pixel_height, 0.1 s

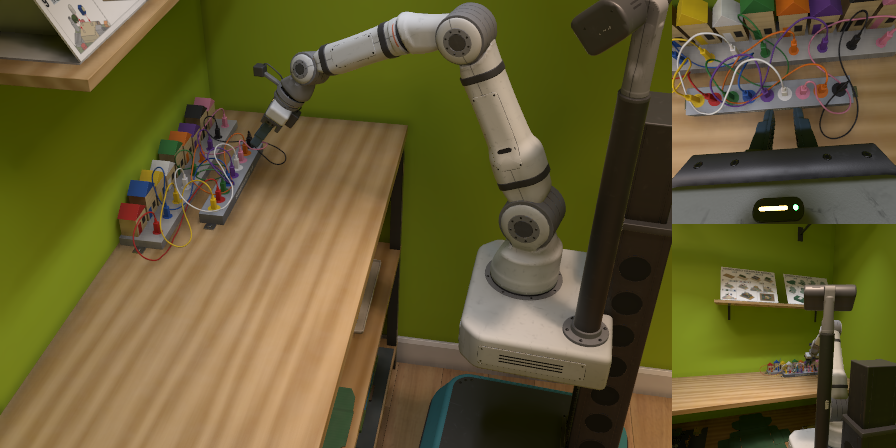R -189 966 1736, -56 82 11, 19 -1 98, 23. Base. Camera 1080, -1 57 82, 100 1 0

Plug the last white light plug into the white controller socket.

R276120160500500500537 B500500500
